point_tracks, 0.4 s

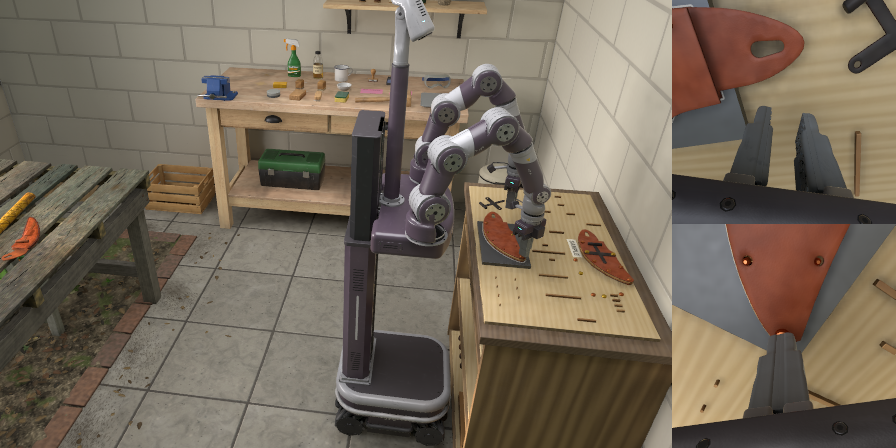R 614 91 1819, 0 85 53, 84 -29 45, 0. L 642 -75 2047, 2 85 52, 48 -46 75, 23. Base. Camera 1097, 1 -85 -53
0: (530.1, 219.6, 1.755)
1: (521.2, 251.9, 1.814)
2: (525.5, 250.0, 1.823)
10: (514.8, 173.1, 1.985)
11: (511.3, 200.0, 2.063)
12: (508.4, 205.1, 2.031)
base: (0.000, 0.000, 0.000)

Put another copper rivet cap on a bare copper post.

0: (555.1, 227.4, 1.702)
1: (545.9, 262.9, 1.751)
2: (551.7, 256.1, 1.780)
10: (536.1, 187.5, 1.912)
11: (534.0, 215.3, 1.987)
12: (531.4, 220.9, 1.954)
